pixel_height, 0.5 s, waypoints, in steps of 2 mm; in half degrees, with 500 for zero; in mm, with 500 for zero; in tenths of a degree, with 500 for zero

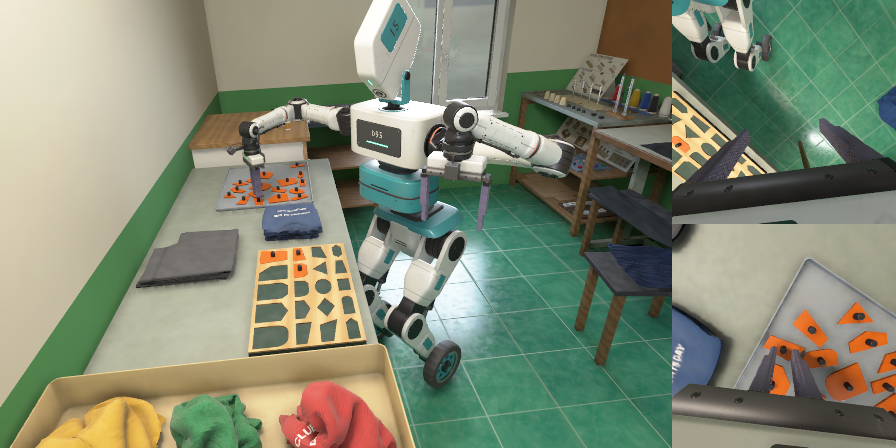R -350 701 1658, 0 100 0, -47 0 88, 27. L 268 515 993, 0 100 0, 88 0 -48, 128. Base. Camera 1529, -2 46 89, 100 4 0

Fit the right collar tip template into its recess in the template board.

R257197402500500500500 L451219507 B500500500
